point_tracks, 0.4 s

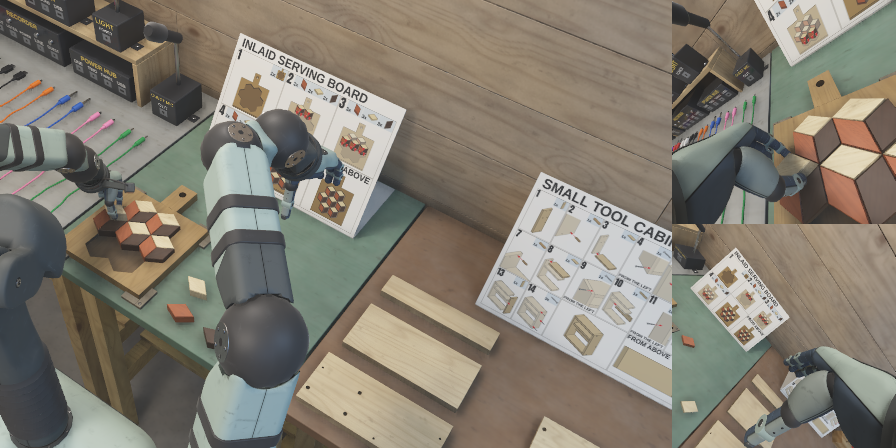R -45 -45 1032, -10 67 73, 53 -59 62, 81, tips 13 -10 103, 18 89 104, 3 90 105, -11 90 102. L -456 -32 1463, -2 78 63, -1 63 -78, 15, tips 14 -20 104, 13 -58 105, 6 -38 53, -9 -37 46. Base. Camera 1145, 10 -67 -73
0: (310.7, 128.8, 0.944)
1: (284.6, 212.0, 1.001)
2: (322.8, 173.5, 1.063)
3: (0.013, -0.010, 0.103)
4: (0.018, 0.089, 0.104)
5: (0.003, 0.090, 0.105)
6: (-0.011, 0.090, 0.102)
10: (104.9, 159.0, 1.388)
11: (113.1, 212.6, 1.450)
12: (117.4, 202.3, 1.477)
13: (0.014, -0.020, 0.104)
14: (0.013, -0.058, 0.105)
15: (0.006, -0.038, 0.053)
16: (-0.009, -0.037, 0.046)
base: (0.000, 0.000, 0.000)

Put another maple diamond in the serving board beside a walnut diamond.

0: (310.6, 128.7, 0.944)
1: (284.5, 211.9, 1.001)
2: (322.7, 173.5, 1.063)
10: (105.2, 160.9, 1.391)
11: (114.5, 212.1, 1.459)
12: (116.9, 206.2, 1.474)
13: (0.014, -0.031, 0.102)
14: (0.014, -0.047, 0.102)
